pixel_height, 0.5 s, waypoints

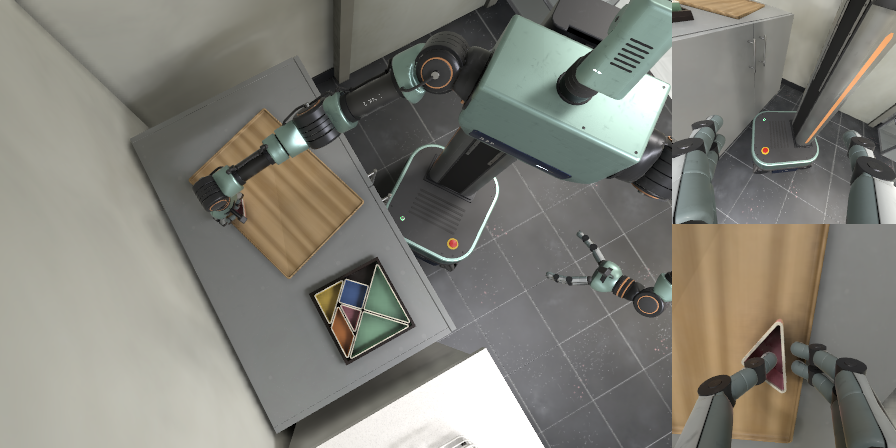R -304 1352 273, 1 100 2, -58 2 -81, 15, tips 0 -16 145, 12 15 146, -12 15 147. L 676 1343 136, -63 53 56, 59 -14 80, 126, tips 0 75 145, 12 -74 147, -12 -74 147. Base. Camera 1393, 0 99 17, 100 0 0

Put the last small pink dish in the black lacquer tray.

R232210039500502500491t500505501i500495501m500495500 L566255050500500500500 B500499500
